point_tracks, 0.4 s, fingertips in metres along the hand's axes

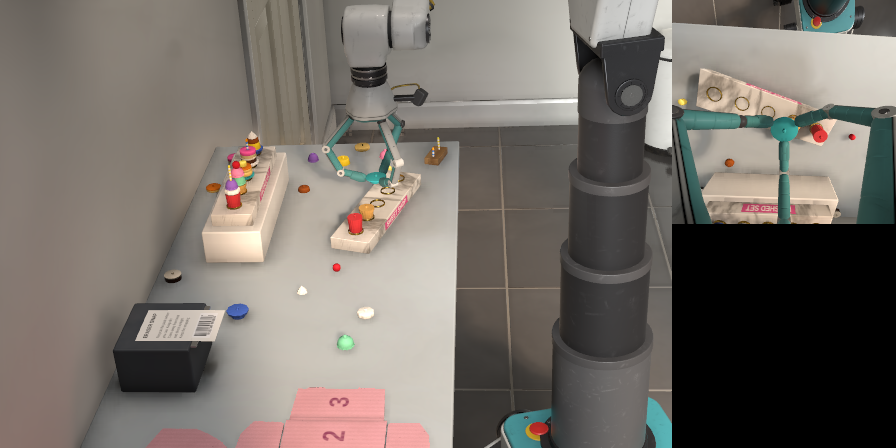R 71 -57 1929, 8 87 49, -54 45 -71, 32, tips 0 -22 167, 19 11 167, -20 12 167. Base. Camera 964, -8 -87 -49
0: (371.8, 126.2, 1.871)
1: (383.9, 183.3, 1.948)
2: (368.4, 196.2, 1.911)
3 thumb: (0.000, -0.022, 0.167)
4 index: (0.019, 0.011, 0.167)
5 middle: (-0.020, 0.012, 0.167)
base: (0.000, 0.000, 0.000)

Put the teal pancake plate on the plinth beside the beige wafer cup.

0: (370.9, 122.1, 1.898)
1: (380.3, 180.2, 1.971)
2: (369.5, 189.3, 1.944)
3 thumb: (0.000, -0.019, 0.166)
4 index: (0.017, 0.009, 0.166)
5 middle: (-0.017, 0.010, 0.166)
